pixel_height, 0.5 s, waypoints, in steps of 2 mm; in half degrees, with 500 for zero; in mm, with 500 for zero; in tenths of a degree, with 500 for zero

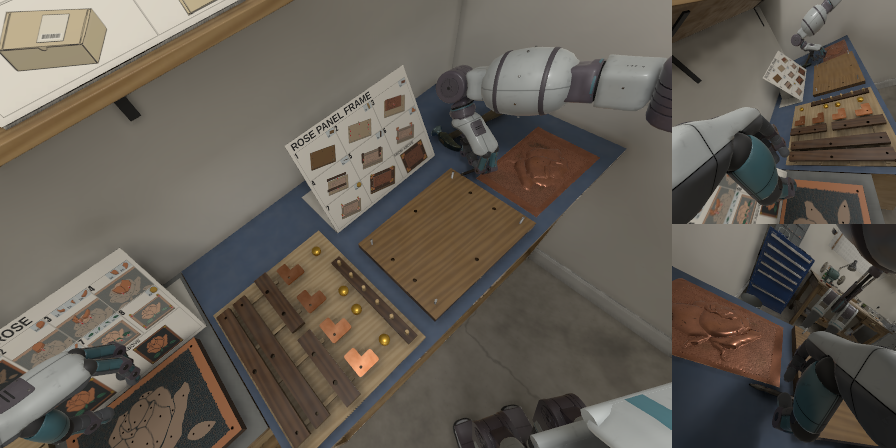R 295 772 645, 0 100 -2, 40 -2 -91, 10, tips 24 37 133, 26 79 135, 9 54 92. L -440 498 29, 0 100 0, -35 0 -94, 36, tips 21 -30 153, 30 -87 154, 6 -86 154. Base. Camera 1607, -14 84 53, 99 16 0

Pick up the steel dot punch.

R475160430500500500499t500500500i500500500m500500500 L113394554t500500499m500500500 B500500500
